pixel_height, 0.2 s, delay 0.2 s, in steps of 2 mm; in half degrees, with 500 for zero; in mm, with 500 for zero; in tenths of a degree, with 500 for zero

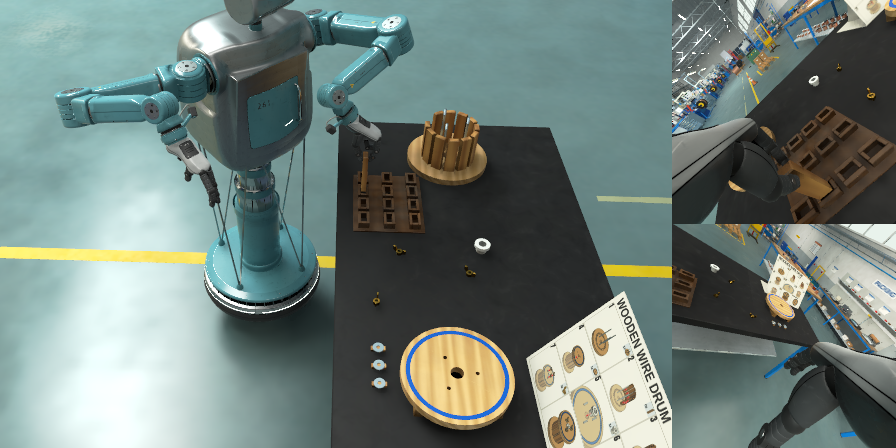R -312 1055 1213, 0 100 0, 69 0 -72, 96, tips 15 -12 123, 21 106 124, 4 106 125. L 117 1156 1481, 0 100 0, -100 0 3, 3, tips 15 -33 124, 16 -57 125, 6 -44 69. Base. Camera 2157, 2 69 72, 100 -2 0

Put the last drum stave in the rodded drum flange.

R201187551 L380137511500515500497t501486496i502513495m500500496 B500500500
